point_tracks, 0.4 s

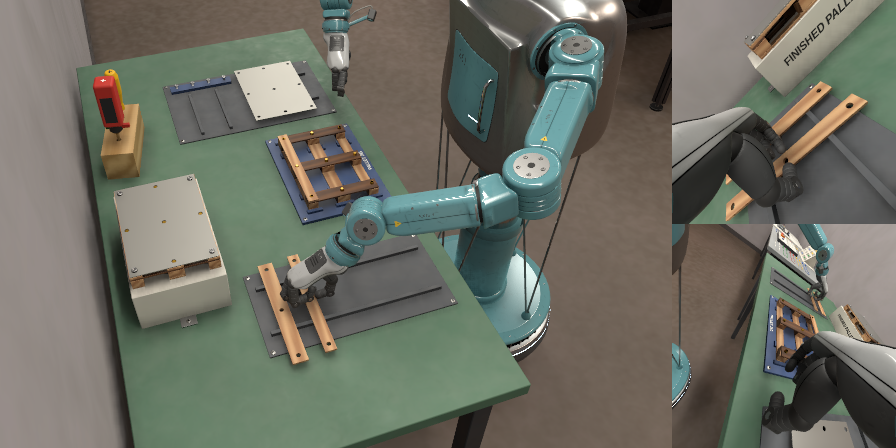R 17 -330 1679, 6 71 70, -11 70 -71, 21, tips 17 22 106, 17 72 108, 6 44 74. L -50 147 1285, 0 71 70, 94 -24 23, 9, tips 18 -28 107, 18 -61 108, 6 -44 74. Base. Camera 1016, 0 -71 -70
0: (338.8, 45.5, 1.596)
1: (342.6, 84.5, 1.694)
2: (340.9, 93.8, 1.665)
3: (0.017, 0.022, 0.106)
4: (0.017, 0.072, 0.108)
5: (0.006, 0.044, 0.074)
10: (306.4, 258.2, 1.200)
11: (315.8, 299.1, 1.288)
12: (301.1, 303.1, 1.281)
13: (0.018, -0.028, 0.107)
14: (0.018, -0.061, 0.108)
15: (0.006, -0.044, 0.074)
base: (0.000, 0.000, 0.000)

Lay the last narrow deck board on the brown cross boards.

0: (337.9, 46.0, 1.603)
1: (341.7, 84.8, 1.701)
2: (340.0, 94.0, 1.673)
3: (0.017, 0.021, 0.107)
4: (0.017, 0.073, 0.108)
10: (306.9, 254.8, 1.197)
11: (314.0, 296.7, 1.284)
12: (303.9, 299.5, 1.279)
13: (0.018, -0.032, 0.104)
14: (0.019, -0.057, 0.106)
15: (0.006, -0.044, 0.071)
